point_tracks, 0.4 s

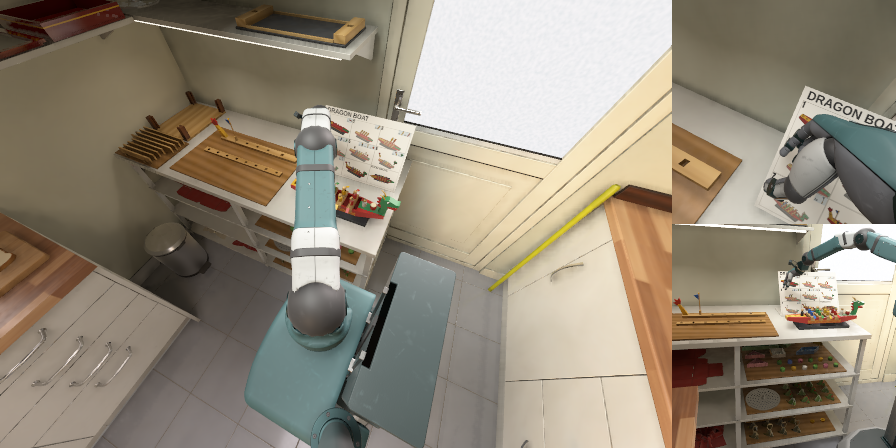R -94 -393 1075, -36 39 85, 43 -74 52, 23, tips 15 20 124, 15 74 126, 6 43 74. Base. Head -65 55. Camera 1671, 0 -57 -82
0: (322.4, 115.8, 0.973)
1: (311.9, 138.9, 1.064)
2: (316.5, 133.6, 1.086)
3: (0.015, 0.020, 0.124)
4: (0.015, 0.074, 0.126)
5: (0.006, 0.043, 0.074)
base: (0.000, 0.000, 0.000)
head: (-1.134, 0.961)

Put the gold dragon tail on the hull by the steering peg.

0: (319.9, 114.5, 0.983)
1: (309.1, 137.0, 1.074)
2: (313.8, 131.8, 1.096)
5: (0.006, 0.043, 0.073)
